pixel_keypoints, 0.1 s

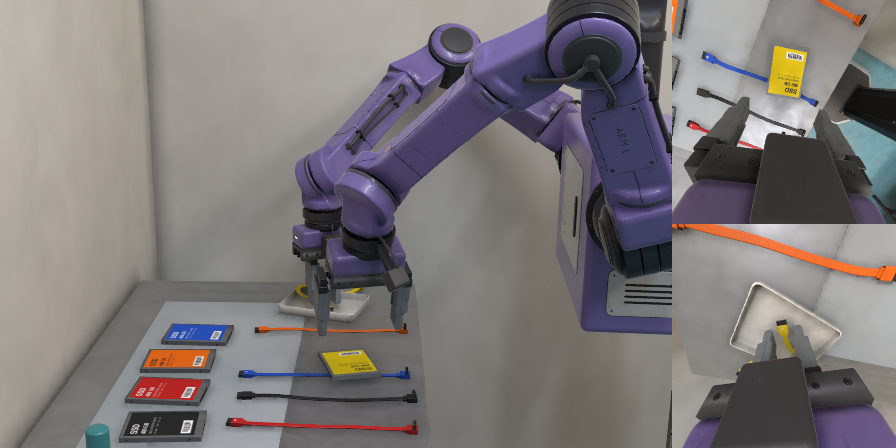R -19 120 1600, 1 96 27, -93 11 -36, 28. L 32 130 1300, -6 83 55, 98 -6 20, 94. Camera 1375, 0 -96 -27

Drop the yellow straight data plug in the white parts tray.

R487470493 L529533500
